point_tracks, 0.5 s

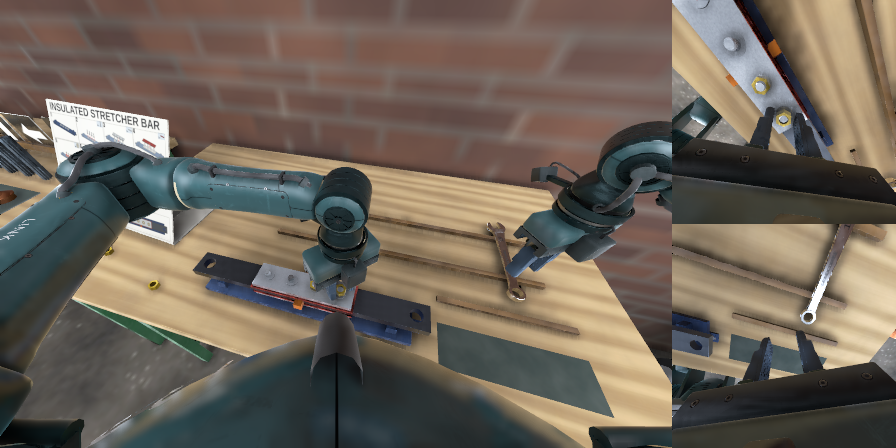R 330 73 391, 0 69 72, 97 -18 18, 34. L 8 118 414, -1 70 71, 87 -35 35, 28. Base. Head 0 46. Camera 459, 0 -70 -72
0: (577.8, 215.5, 0.305)
1: (511.4, 268.3, 0.386)
2: (536.6, 261.6, 0.396)
10: (341.2, 246.1, 0.328)
11: (350.5, 281.1, 0.422)
12: (328.1, 292.7, 0.406)
base: (0.000, 0.000, 0.000)
head: (0.002, 0.801)

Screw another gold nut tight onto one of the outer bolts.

0: (577.6, 215.4, 0.305)
1: (511.2, 268.2, 0.386)
2: (536.4, 261.5, 0.396)
10: (341.3, 246.0, 0.328)
11: (344.6, 283.8, 0.418)
12: (334.6, 289.5, 0.410)
